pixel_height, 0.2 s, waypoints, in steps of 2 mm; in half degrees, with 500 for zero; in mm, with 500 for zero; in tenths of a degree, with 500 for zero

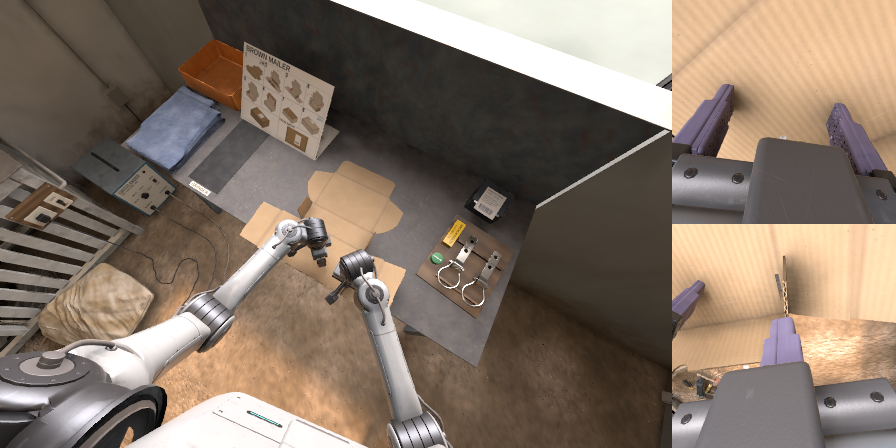R 35 834 124, -7 100 -5, 87 4 -50, 0. L -63 915 250, 0 100 0, 26 0 -97, 92. Base. Camera 1730, 0 93 36, 100 0 0

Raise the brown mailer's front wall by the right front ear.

R350275455505500499501 L318252403500501500501 B500500500
